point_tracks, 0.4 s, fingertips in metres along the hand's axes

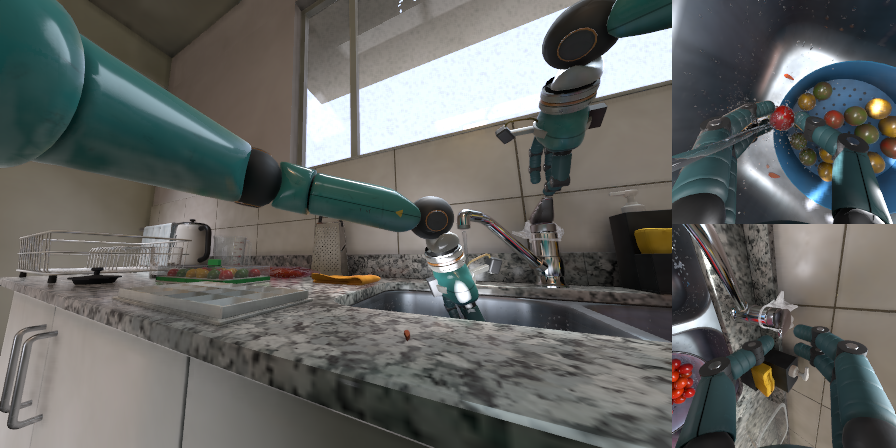R 401 -80 427, 40 67 62, 28 -74 61, 21, tips 0 -20 145, 12 19 147, -12 19 147. L 250 203 402, 40 91 11, -7 15 -99, 21, tips 0 20 145, 12 -18 146, -12 -20 147. Base. Head 29 -9. Camera 227, 0 -99 15
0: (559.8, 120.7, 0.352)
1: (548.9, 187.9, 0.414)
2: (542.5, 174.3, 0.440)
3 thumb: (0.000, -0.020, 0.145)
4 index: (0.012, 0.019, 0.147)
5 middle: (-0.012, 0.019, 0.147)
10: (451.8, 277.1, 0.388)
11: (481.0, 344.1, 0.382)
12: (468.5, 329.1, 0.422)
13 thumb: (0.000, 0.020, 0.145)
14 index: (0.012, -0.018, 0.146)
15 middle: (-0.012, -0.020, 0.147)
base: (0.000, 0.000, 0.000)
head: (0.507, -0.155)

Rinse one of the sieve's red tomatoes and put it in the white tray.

0: (559.7, 120.8, 0.352)
1: (548.8, 188.0, 0.414)
2: (542.5, 174.3, 0.440)
4 index: (0.012, 0.018, 0.146)
5 middle: (-0.012, 0.018, 0.146)
10: (434.4, 257.1, 0.375)
11: (459.9, 325.7, 0.372)
12: (453.0, 317.3, 0.398)
13 thumb: (0.000, 0.016, 0.144)
14 index: (0.012, -0.017, 0.146)
15 middle: (-0.012, -0.015, 0.145)
